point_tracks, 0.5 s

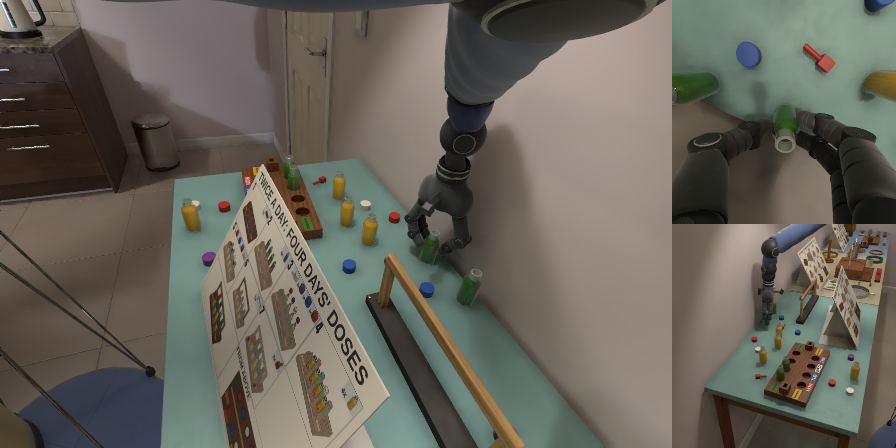R 221 41 745, 0 74 67, -70 -48 53, 30, tips 0 -28 176, 15 25 178, -15 24 178. Camera 543, 6 -78 -62
0: (443.7, 199.1, 0.665)
1: (441.7, 246.5, 0.732)
2: (422.8, 235.3, 0.759)
3: (0.000, -0.028, 0.176)
4: (0.015, 0.025, 0.178)
5: (-0.015, 0.024, 0.178)

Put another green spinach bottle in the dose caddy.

0: (435.8, 180.3, 0.659)
1: (430.6, 227.7, 0.731)
2: (419.2, 221.3, 0.747)
3: (0.000, -0.009, 0.171)
4: (0.015, 0.012, 0.174)
5: (-0.015, 0.011, 0.173)
